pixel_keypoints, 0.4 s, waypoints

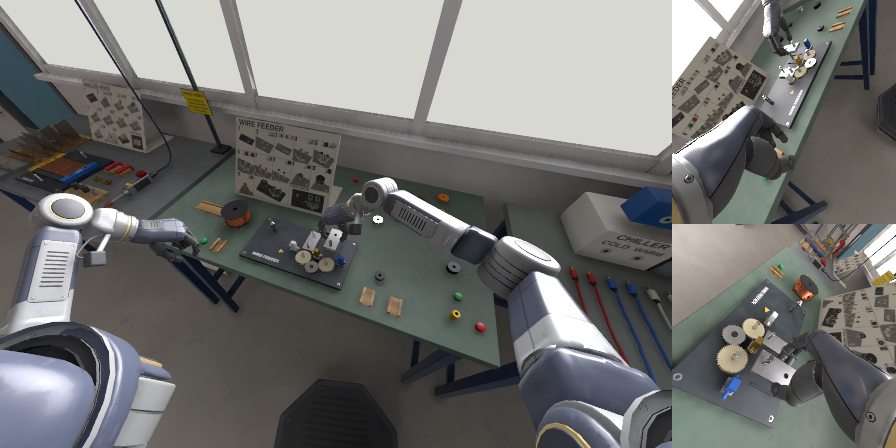R -5 40 715, 0 66 75, -93 -27 24, 34, tips 14 22 124, 23 71 125, 6 72 125, -10 43 56, -22 41 51. L -400 84 600, 0 66 75, -84 41 -35, 11, tips 14 -28 124, 15 -66 125, 6 -43 74, -10 -40 66, -21 -40 59. Base. Head 6 49. Camera 639, 0 -66 -75

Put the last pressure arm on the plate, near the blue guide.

R497482511503523512492518507t502527492i498486497m500486496r500500500l501499501 L324502500343550497359540502t500500500i500500500m500500500r500500499l500500500 B500500500 E500500
